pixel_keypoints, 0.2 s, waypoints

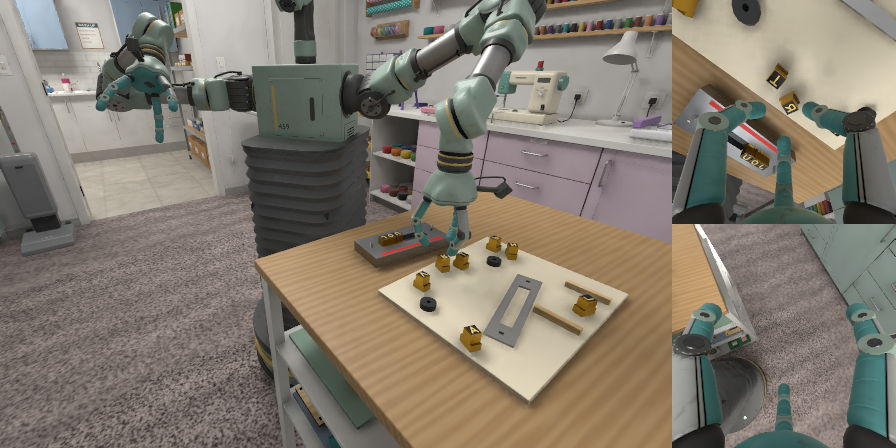R -429 -241 735, 9 95 -29, -92 19 34, 142, tips 0 -82 147, 71 41 147, -71 41 147. L 214 35 654, 1 90 43, 26 42 -87, 48, tips 0 32 147, 28 -16 147, -28 -16 147. Base. Camera 1166, -1 -90 -43

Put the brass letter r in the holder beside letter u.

R315275500 L612447510615545505595518513i500500500m500500500 B500500500
